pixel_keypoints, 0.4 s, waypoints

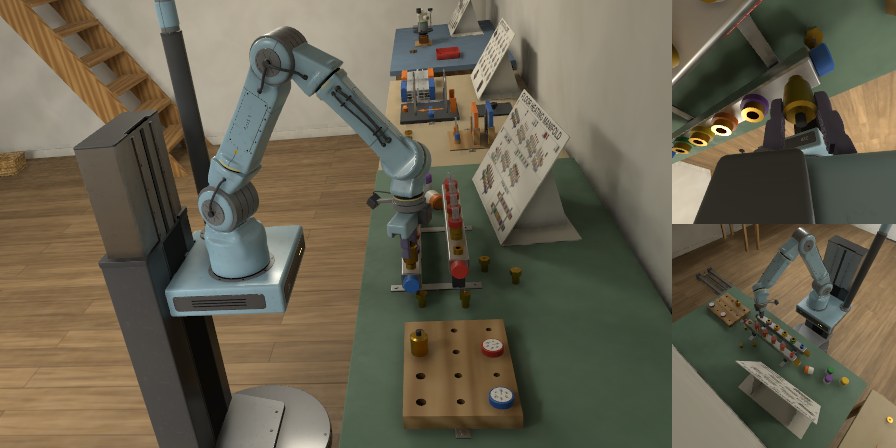R 162 44 1343, 12 89 44, -44 45 -78, 30. Base. Camera 1591, -11 -89 -44

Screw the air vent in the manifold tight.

R576457492584532480575535507
